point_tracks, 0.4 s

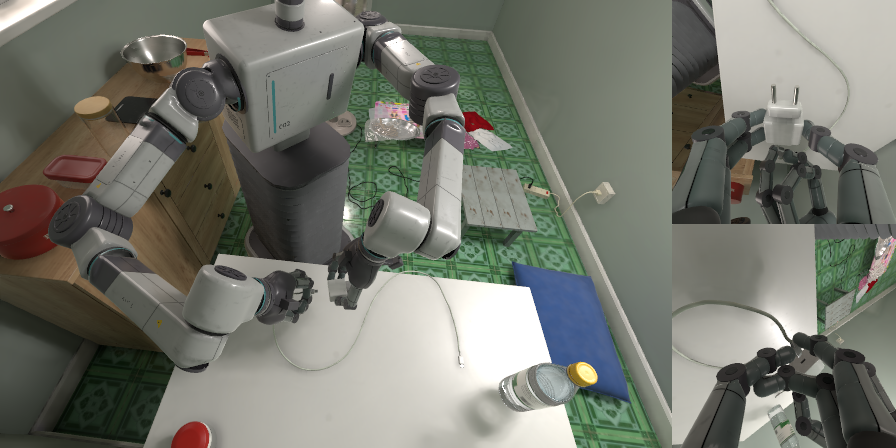R -58 152 628, 43 22 87, 29 -95 10, 0, tips 0 3 136, 12 18 148, -12 -18 107. L 5 134 635, -37 59 72, 12 80 -59, 33, tips 0 25 145, 12 -25 147, -12 -25 146. Camera 697, 3 -59 -80
0: (270.6, 296.2, 0.523)
1: (305.3, 301.8, 0.627)
2: (308.2, 292.3, 0.629)
3: (0.000, 0.003, 0.136)
4: (0.012, 0.018, 0.148)
5: (-0.012, -0.018, 0.107)
10: (362.5, 258.6, 0.548)
11: (339.0, 299.6, 0.619)
12: (336.0, 276.2, 0.650)
13: (0.000, 0.025, 0.145)
14: (0.012, -0.025, 0.147)
15: (-0.012, -0.025, 0.146)

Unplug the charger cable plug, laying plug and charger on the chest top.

0: (270.5, 297.0, 0.522)
1: (305.2, 302.6, 0.626)
2: (308.2, 292.9, 0.628)
3: (0.000, 0.016, 0.128)
4: (0.012, -0.006, 0.137)
5: (-0.012, -0.021, 0.106)
10: (362.4, 258.5, 0.548)
11: (338.5, 296.2, 0.623)
12: (336.3, 279.3, 0.646)
13: (0.000, -0.003, 0.133)
14: (0.012, -0.003, 0.139)
15: (-0.012, -0.003, 0.138)
